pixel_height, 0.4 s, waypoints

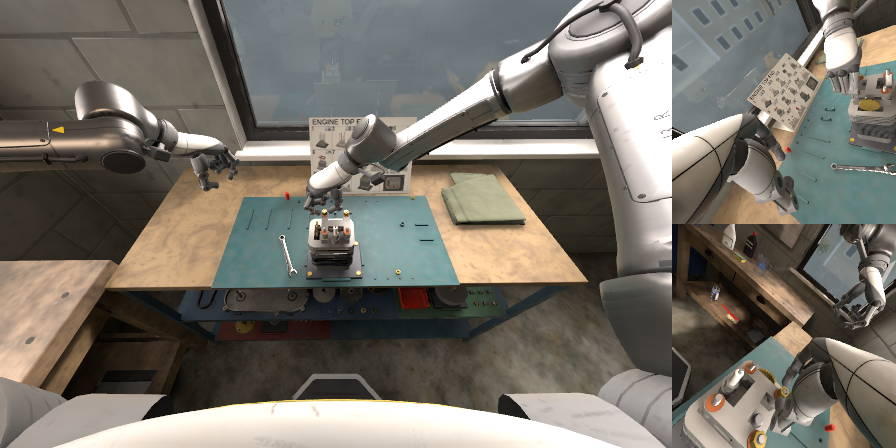R -31 457 421, -3 100 0, -98 -3 -18, 8, tips 17 33 122, 19 68 124, 7 46 80, -10 43 71. L -286 371 447, 0 100 0, -58 0 -81, 13, tips 16 -30 123, 18 -72 124, 7 -47 80, -11 -44 71. Base. Head 0 50. Camera 668, 0 77 64, 100 0 0

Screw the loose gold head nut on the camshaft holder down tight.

R323212209500501500499t500500500i500499500m500500499r500500500 L223181297500500500499t500500500i500500500m500500500r500500500 B500500500
